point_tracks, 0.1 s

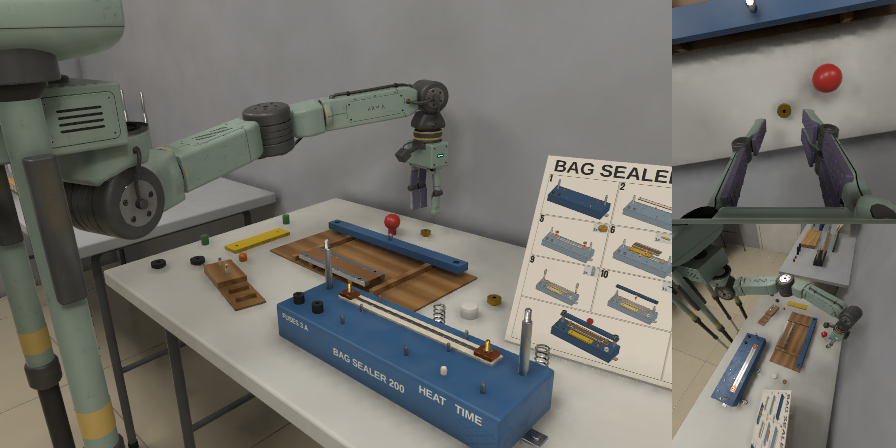R 212 -47 1253, 4 94 33, -53 -26 80, 45. Base. Camera 462, -4 -94 -33
0: (426.5, 151.9, 1.213)
1: (435.4, 205.9, 1.227)
2: (416.7, 199.5, 1.279)
base: (0.000, 0.000, 0.000)

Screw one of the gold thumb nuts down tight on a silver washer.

0: (425.9, 167.6, 1.225)
1: (434.7, 221.0, 1.239)
2: (416.1, 214.0, 1.291)
